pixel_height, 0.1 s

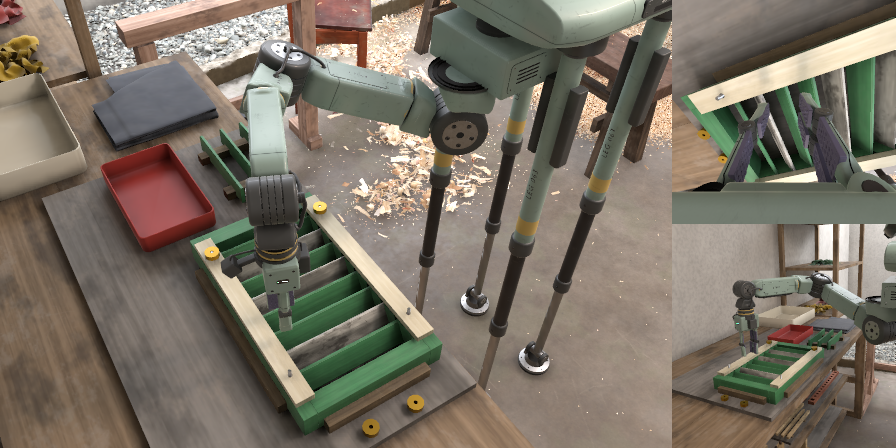R -91 855 659, 0 100 -1, -22 1 98, 38. Base. Camera 981, 0 71 71, 100 0 0

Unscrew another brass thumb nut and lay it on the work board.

R262289126501547500500 B500500500
